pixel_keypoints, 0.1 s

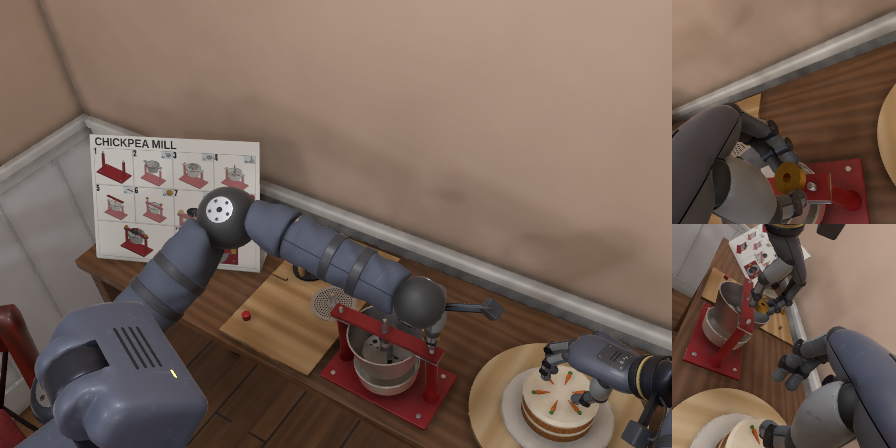R 342 240 989, -14 53 83, -65 -69 33, 36, tips 15 21 124, 24 73 126, 6 72 125, -10 40 66, -21 39 60. L 163 184 1120, 9 74 67, -16 67 -72, 21, tips 15 -27 124, 24 -63 125, 6 -64 125, -10 -43 56, -22 -42 50. Camera 1096, -9 -74 -67

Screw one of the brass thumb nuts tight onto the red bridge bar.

R763693500739757501713718499t500500500i500501500m499500500r500500500l500500500 L595590501595671505595653496t503480494i498510497m500510496r500501501l501501500
